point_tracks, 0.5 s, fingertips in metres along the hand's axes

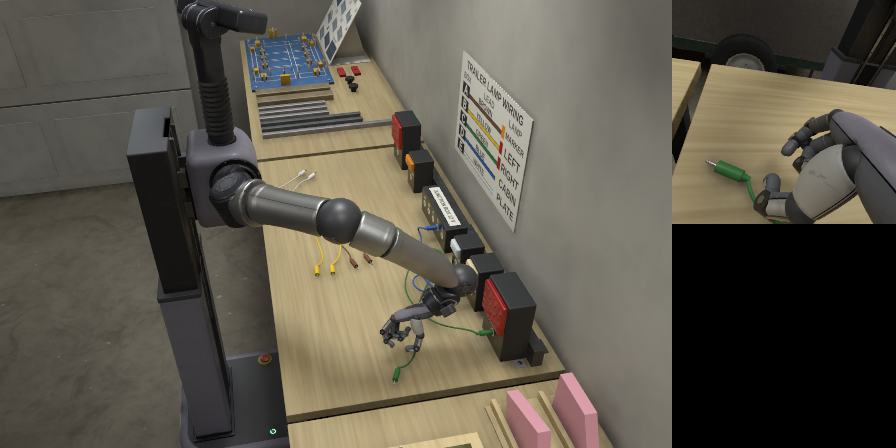R 136 271 1303, -18 98 8, -92 -20 33, 13, tips 15 21 91, 14 57 92, 6 36 63, -9 34 55. Base. Camera 1845, -4 -81 -59
0: (409.0, 295.0, 1.293)
1: (405.7, 351.1, 1.298)
2: (391.1, 347.0, 1.308)
3 thumb: (0.015, 0.021, 0.091)
4 index: (0.014, 0.057, 0.092)
5 middle: (0.006, 0.036, 0.063)
6 ring: (-0.009, 0.034, 0.055)
base: (0.000, 0.000, 0.000)

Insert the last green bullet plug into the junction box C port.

0: (407.3, 300.5, 1.291)
1: (405.1, 356.8, 1.295)
2: (390.5, 353.1, 1.305)
3 thumb: (0.015, 0.022, 0.090)
4 index: (0.014, 0.058, 0.092)
5 middle: (0.006, 0.036, 0.062)
